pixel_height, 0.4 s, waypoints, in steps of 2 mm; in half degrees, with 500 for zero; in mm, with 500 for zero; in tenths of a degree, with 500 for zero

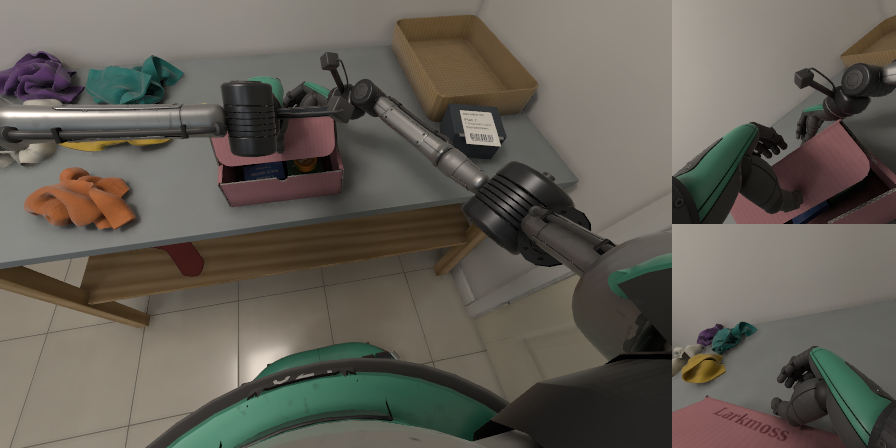R -112 433 549, -81 56 -17, -20 0 98, 22, tips 15 29 124, 21 66 125, 4 67 126, -12 67 122, -28 69 109. L -98 342 401, -6 94 33, 16 34 -93, 62, tips 15 -7 124, 21 -85 126, 4 -85 125, -12 -85 122, -28 -88 109. Base. Camera 1284, 2 86 50, 100 -2 0

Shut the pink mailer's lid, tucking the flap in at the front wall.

R283115425500500500504t500495500i500500500l500500500 L278134460509500502498t500498500r500500500 B500500500
